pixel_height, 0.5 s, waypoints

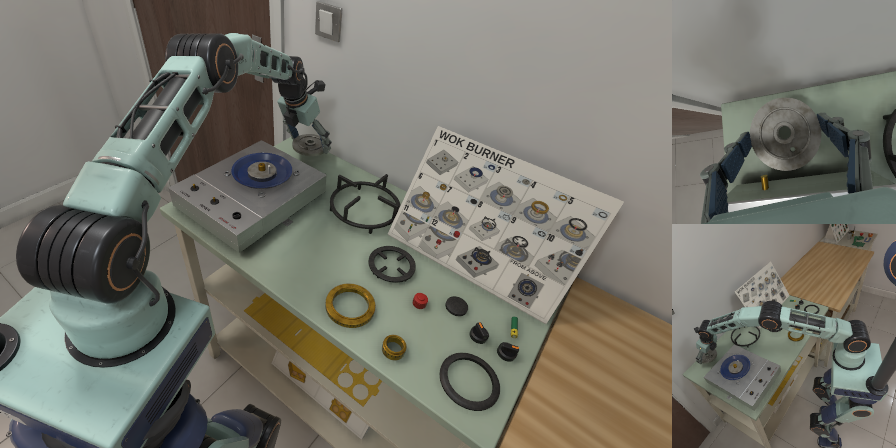R -30 662 1082, 22 91 34, 84 0 -55, 109. Base. Camera 739, 5 68 73, 100 -7 0

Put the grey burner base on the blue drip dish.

R294133134499436499491 B500500500
